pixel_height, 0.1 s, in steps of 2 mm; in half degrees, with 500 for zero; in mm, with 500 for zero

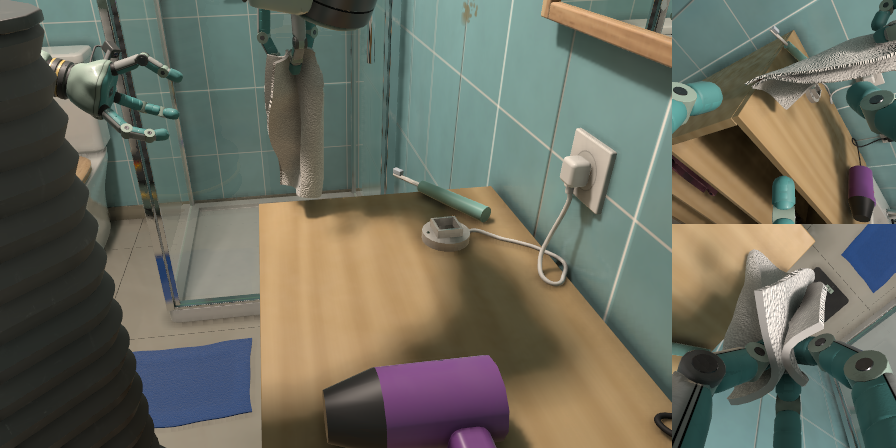R -70 212 840, 0 100 -1, -36 1 93, 7, tips 0 -9 147, 9 6 147, -11 10 146. L -279 284 856, 94 33 8, 33 -94 2, 89, tips 0 53 147, 46 -26 147, -45 -27 147. Camera 1288, -1 51 86, 100 2 0

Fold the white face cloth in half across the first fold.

R291058537501500500535t500534474i463477461m535475464 L167107502500500500501t500500500i500500500m500500500
